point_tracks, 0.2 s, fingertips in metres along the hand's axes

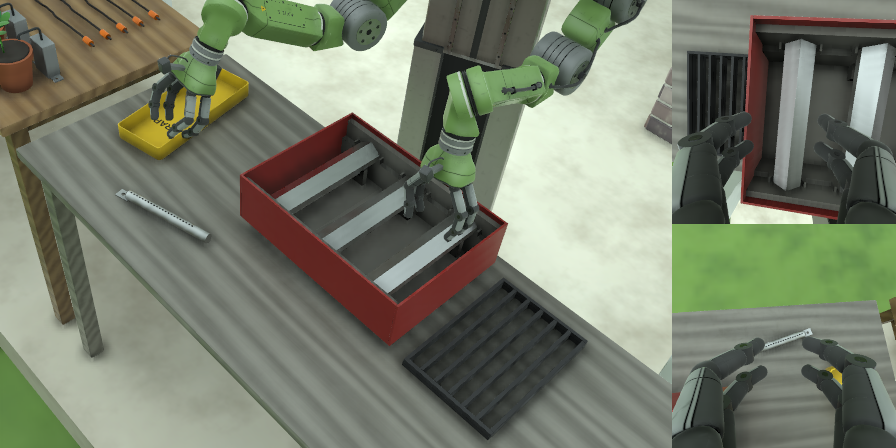R -318 -195 1572, -49 76 44, -63 -65 43, 41, tips 18 -29 147, 18 28 146, -18 29 146, -18 -28 146. L 180 -8 1485, -17 83 54, -74 -46 48, 74, tips 18 45 147, 18 -45 147, -18 -45 147, -18 45 147. Base. Camera 1263, 8 -68 -73
0: (195.9, 69.7, 1.519)
1: (179.0, 131.4, 1.558)
2: (161.9, 112.5, 1.585)
3 thumb: (0.018, -0.029, 0.147)
4 index: (0.018, 0.028, 0.146)
5 middle: (-0.018, 0.029, 0.146)
6 ring: (-0.018, -0.028, 0.146)
10: (449.7, 161.2, 1.420)
11: (413.4, 206.7, 1.507)
12: (454.5, 230.4, 1.462)
13 thumb: (0.018, 0.045, 0.147)
14 index: (0.018, -0.045, 0.147)
15 middle: (-0.018, -0.045, 0.147)
16 ring: (-0.018, 0.045, 0.147)
base: (0.000, 0.000, 0.000)

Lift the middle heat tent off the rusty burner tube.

0: (195.9, 69.6, 1.519)
1: (179.1, 131.4, 1.558)
2: (161.9, 112.4, 1.585)
4 index: (0.018, 0.029, 0.146)
6 ring: (-0.018, -0.029, 0.146)
10: (426.3, 149.8, 1.442)
11: (393.7, 191.2, 1.537)
12: (432.1, 216.1, 1.493)
